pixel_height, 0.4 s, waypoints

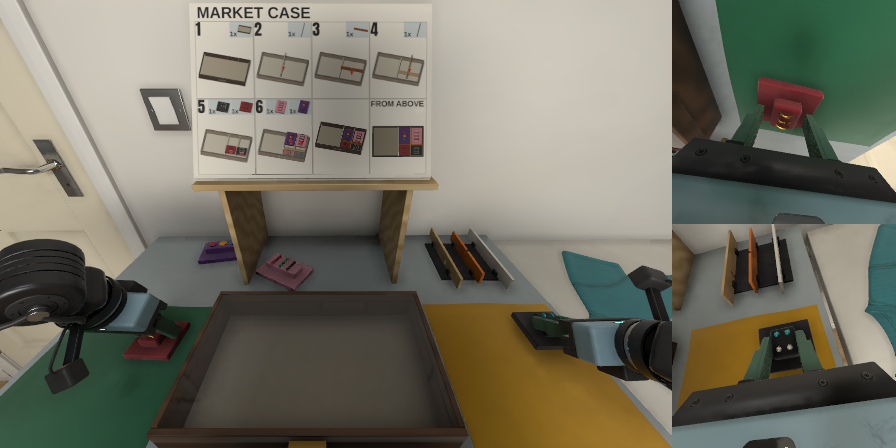R 377 374 271, -2 67 75, 100 0 3, 33. L -320 391 270, 1 93 36, -100 0 4, 55. Base. Head 0 32. Camera 421, 0 53 85, 100 0 0

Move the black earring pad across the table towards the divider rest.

R548328033499499501522 L154329030500502500500 B501500500 E500500
